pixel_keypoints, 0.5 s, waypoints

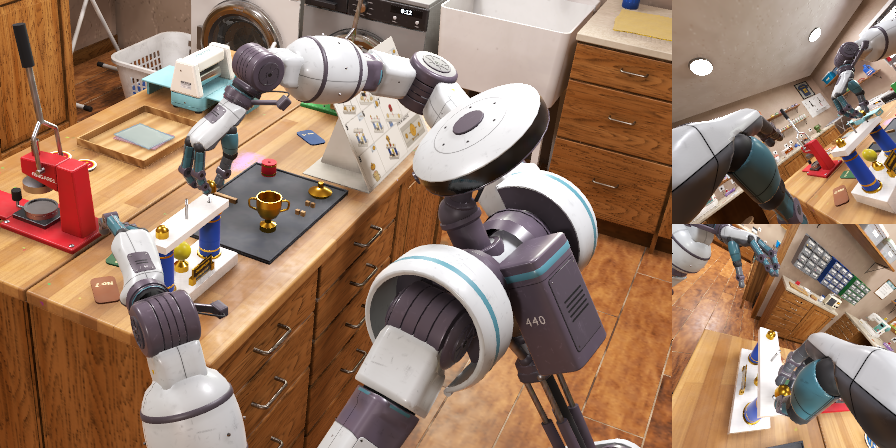R -255 -85 1846, -9 86 51, -80 25 -55, 14, tips 21 41 153, 34 75 154, 8 75 154. L -353 74 1517, -43 21 88, 27 96 -10, 119, tips 21 14 152, 30 -130 154, 6 -130 154. Base. Camera 1081, 8 -86 -51

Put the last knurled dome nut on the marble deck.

R376363502379440499371444504t502517495i499492497m500491496 L307543500301623500280505500i500500500m500500500 B500500500
